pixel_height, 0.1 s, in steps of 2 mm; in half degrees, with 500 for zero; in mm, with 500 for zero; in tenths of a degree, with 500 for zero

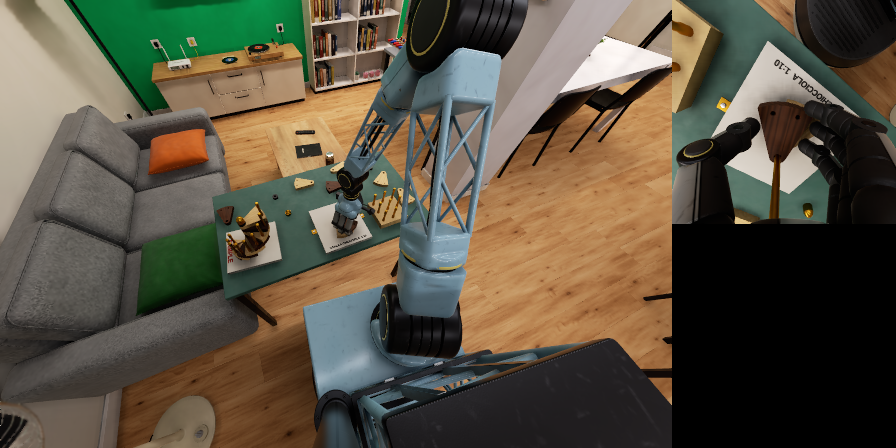R 57 807 553, 0 100 -1, -57 -1 -82, 68, tips 0 -45 176, 30 35 178, 0 46 178, -30 33 178. Base. Camera 1639, 0 83 56, 100 0 0

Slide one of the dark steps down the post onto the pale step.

R348219424500500500499t500501500i500502500m500499500r500500500 B500500500
